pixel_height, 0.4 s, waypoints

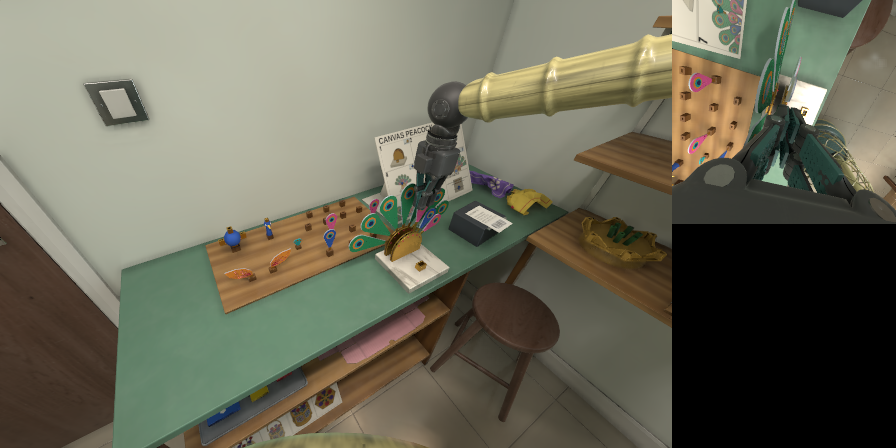R 226 390 580, -2 100 0, 51 1 -86, 2. Base. Head 0 39. Camera 597, 0 63 78, 100 0 0

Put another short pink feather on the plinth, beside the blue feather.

R421205190500500499498 B500500499 E502501
